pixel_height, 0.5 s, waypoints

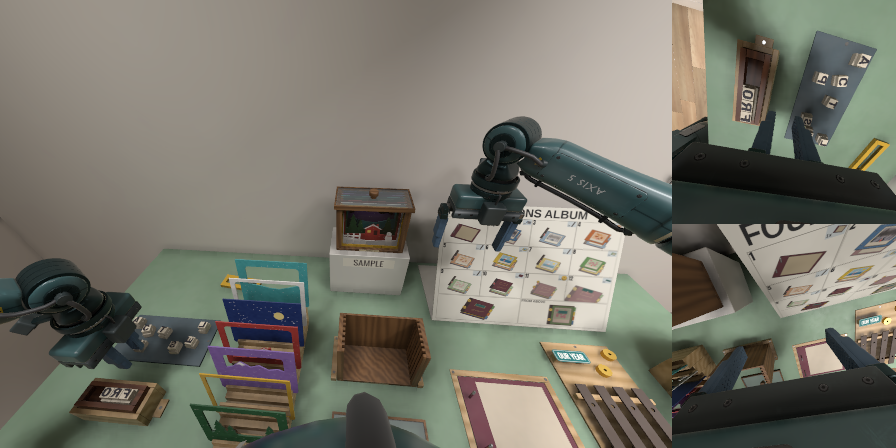R 268 340 377, 0 100 0, 99 0 -10, 110. L -397 489 223, -1 100 1, 6 -1 100, 24. Base. Camera 591, 0 61 79, 100 0 0

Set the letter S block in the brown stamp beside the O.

R466241251 L163336065500497500500 B500500500
